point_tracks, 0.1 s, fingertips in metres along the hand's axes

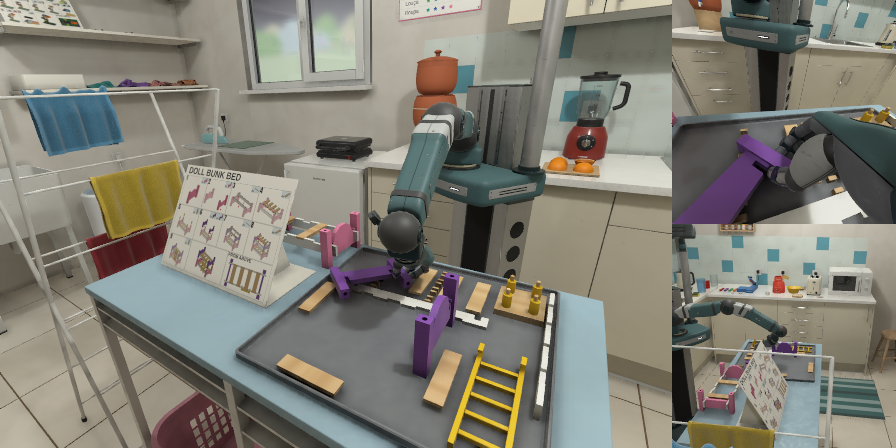R 160 118 823, -26 61 75, 91 -10 40, 15, tips 15 31 124, 21 62 125, 4 61 125. Base. Camera 462, -4 -93 -37
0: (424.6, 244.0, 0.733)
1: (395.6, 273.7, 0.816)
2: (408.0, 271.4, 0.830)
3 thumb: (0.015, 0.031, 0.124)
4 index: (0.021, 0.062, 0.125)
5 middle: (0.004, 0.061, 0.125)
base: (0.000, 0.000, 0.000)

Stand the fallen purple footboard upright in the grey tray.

0: (424.9, 244.0, 0.733)
1: (398.4, 273.2, 0.819)
2: (405.6, 271.9, 0.827)
3 thumb: (0.018, 0.048, 0.119)
4 index: (0.020, 0.053, 0.122)
5 middle: (0.004, 0.054, 0.122)
